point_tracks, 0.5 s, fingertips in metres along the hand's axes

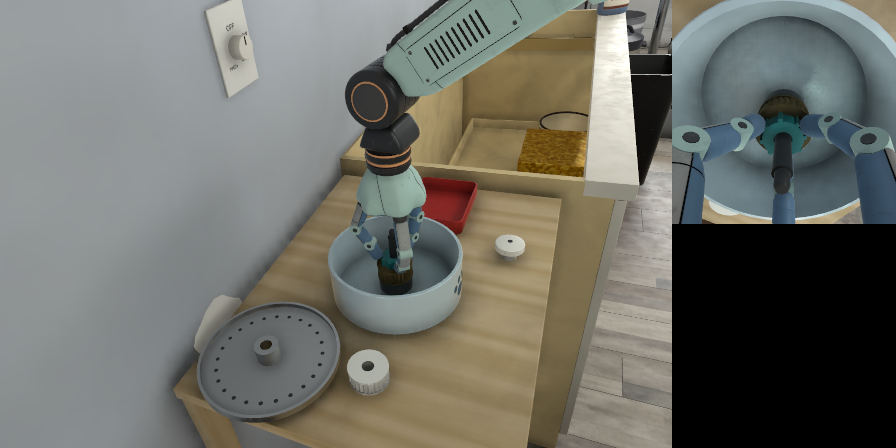R 88 43 728, 12 81 57, 94 8 -32, 35, tips 0 -26 147, 21 12 147, -23 13 147. Base. Camera 1373, -13 -81 -57
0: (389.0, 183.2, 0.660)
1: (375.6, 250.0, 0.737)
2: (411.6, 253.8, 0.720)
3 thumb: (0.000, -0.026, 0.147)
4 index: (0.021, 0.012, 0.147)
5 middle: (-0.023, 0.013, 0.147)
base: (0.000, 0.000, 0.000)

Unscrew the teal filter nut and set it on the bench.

0: (388.7, 184.1, 0.661)
1: (374.2, 251.1, 0.738)
2: (412.3, 253.8, 0.722)
3 thumb: (0.000, 0.019, 0.113)
4 index: (-0.028, -0.016, 0.093)
5 middle: (0.026, -0.015, 0.095)
